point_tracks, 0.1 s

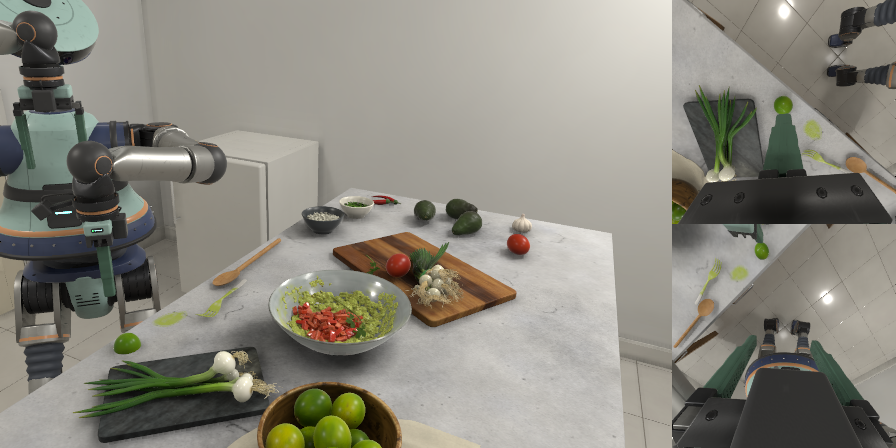R -525 -120 961, -3 93 37, -94 10 -32, 80. L -399 113 894, -4 92 38, -32 -37 87, 0. Camera 575, 3 -93 -37
0: (45.7, 94.9, 0.916)
1: (86.3, 158.2, 0.977)
2: (27.3, 161.2, 0.945)
10: (98.9, 224.2, 0.848)
11: (108.6, 284.4, 0.903)
12: (107.9, 289.9, 0.885)

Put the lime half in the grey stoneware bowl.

0: (45.7, 94.9, 0.916)
1: (86.3, 158.3, 0.977)
2: (27.3, 161.3, 0.945)
10: (100.9, 226.6, 0.852)
11: (109.9, 281.8, 0.922)
12: (108.9, 297.9, 0.870)
